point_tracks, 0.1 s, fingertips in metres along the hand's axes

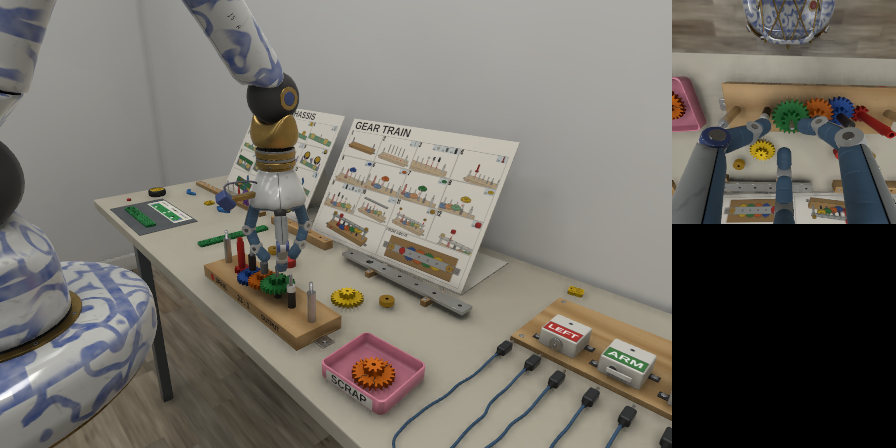R -92 52 706, -1 93 37, -22 -36 91, 36, tips 0 -26 147, 23 13 147, -22 13 146. Base. Camera 415, 1 -93 -37
0: (275.9, 184.4, 0.662)
1: (280.8, 262.4, 0.681)
2: (277.3, 247.7, 0.732)
3 thumb: (0.000, -0.026, 0.147)
4 index: (0.023, 0.013, 0.147)
5 middle: (-0.022, 0.013, 0.146)
base: (0.000, 0.000, 0.000)

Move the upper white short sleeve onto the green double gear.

0: (284.5, 187.9, 0.647)
1: (288.9, 267.6, 0.666)
2: (285.3, 252.2, 0.717)
3 thumb: (0.000, -0.025, 0.147)
5 middle: (-0.023, 0.013, 0.146)
